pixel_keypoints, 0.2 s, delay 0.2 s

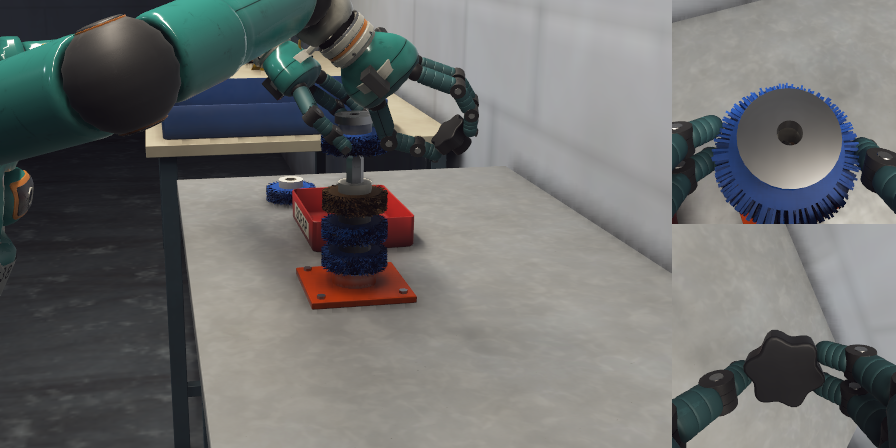R 128 -101 1090, 72 60 35, 69 -57 -45, 38, tips 0 -28 145, 12 27 146, -12 25 146. L 22 -116 1250, 69 73 0, -30 28 -91, 83, tips 0 52 146, 12 -47 146, -12 -49 146. Base. Camera 464, 0 -96 -29

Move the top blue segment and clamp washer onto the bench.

R537262500598383497625349503t500513496i500488497m500494499 L443209495497317502514302492t500482499i500515499m500516499
